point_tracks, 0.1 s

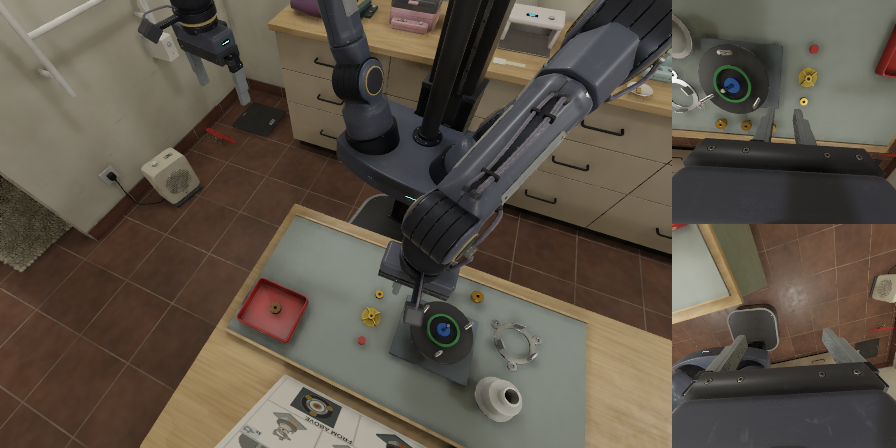R -235 -283 636, 2 53 85, -82 -47 32, 110. L 129 123 557, 2 53 85, -92 -33 23, 26. Base. Camera 662, -2 -53 -84
0: (199.4, 24.5, 0.535)
1: (245.1, 97.5, 0.616)
2: (200.8, 76.9, 0.657)
10: (420.0, 262.6, 0.456)
11: (393.7, 285.8, 0.563)
12: (418.4, 295.4, 0.552)
base: (0.000, 0.000, 0.000)

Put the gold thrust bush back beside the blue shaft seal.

0: (199.5, 24.4, 0.535)
1: (245.1, 97.5, 0.616)
2: (200.8, 76.9, 0.657)
10: (396.5, 258.4, 0.497)
11: (376.0, 280.6, 0.604)
12: (398.7, 289.5, 0.594)
